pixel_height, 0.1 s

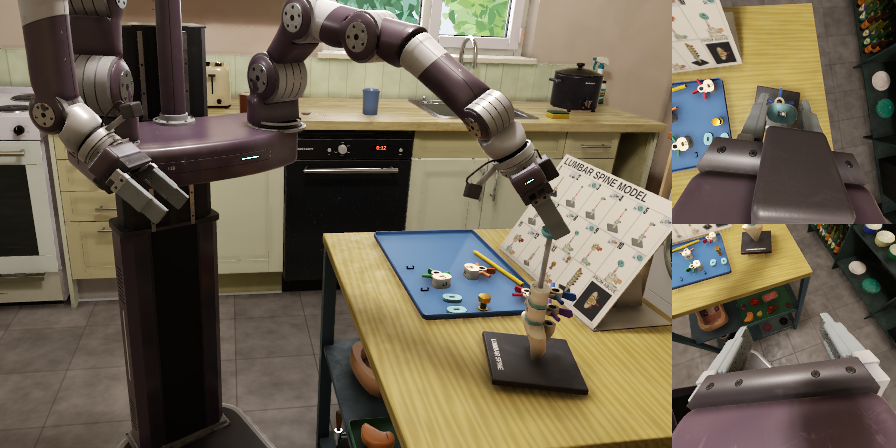R -256 325 883, 77 62 -14, -7 -13 -99, 94. L 390 344 920, 61 79 -8, -13 0 -99, 43. Base. Camera 627, 2 36 93, 100 -4 0

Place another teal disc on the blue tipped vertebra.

R167204303500500500500 L554227277500500500490 B500500500
